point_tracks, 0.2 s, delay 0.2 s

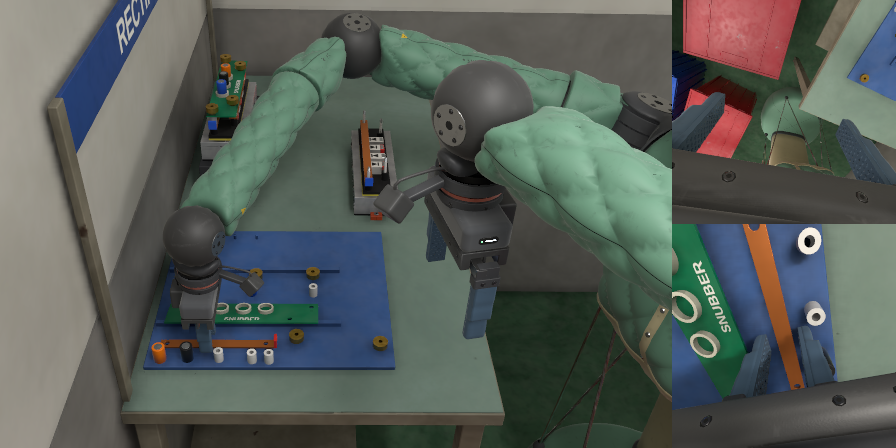R -208 182 1152, -2 79 61, 1 61 -79, 28. L 125 66 753, -2 79 61, -21 -60 77, 110. Base. Camera 876, 2 -79 -61
0: (199.1, 280.4, 1.078)
1: (208.1, 324.7, 1.171)
2: (204.3, 346.7, 1.133)
10: (467.8, 192.4, 0.680)
11: (433.9, 246.9, 0.804)
12: (475.3, 329.2, 0.703)
base: (0.000, 0.000, 0.000)

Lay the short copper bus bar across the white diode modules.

0: (199.8, 283.6, 1.083)
1: (207.6, 333.7, 1.164)
2: (206.0, 343.0, 1.148)
10: (468.2, 192.3, 0.680)
11: (434.2, 247.0, 0.803)
12: (475.6, 329.2, 0.703)
